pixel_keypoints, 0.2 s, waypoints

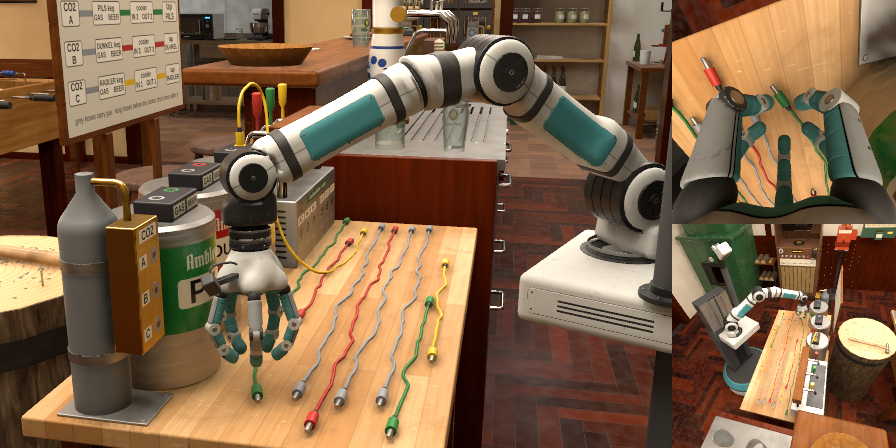R -117 180 1127, 2 99 16, -16 -16 98, 48, tips 0 -33 146, 31 -10 146, 18 26 146, -19 26 146, -31 -10 146. Base. Camera 547, 0 -96 -27

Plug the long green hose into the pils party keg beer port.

R416575501420709499417684503i500500500m500500500r500500500l500500500
